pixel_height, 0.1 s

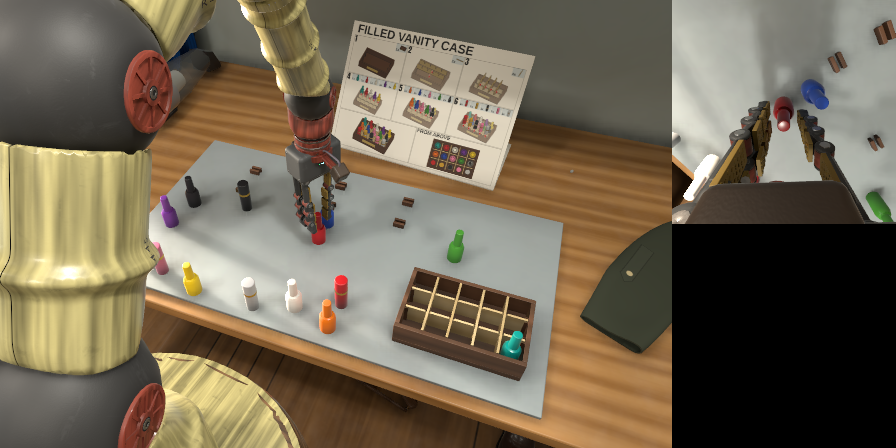R -47 739 736, 1 100 0, 78 0 63, 33. Base. Camera 820, -1 72 69, 100 1 0

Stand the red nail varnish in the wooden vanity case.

R316215080500500500467 B500500500
